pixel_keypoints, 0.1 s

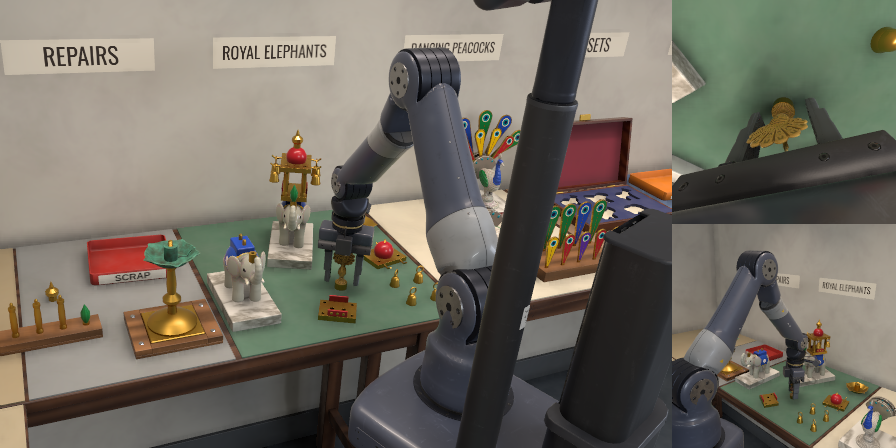R 13 114 1523, -9 89 44, 99 14 -9, 52. Base. Camera 807, 8 -89 -45

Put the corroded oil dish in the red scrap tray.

R511479488490550489522557489 B500500500
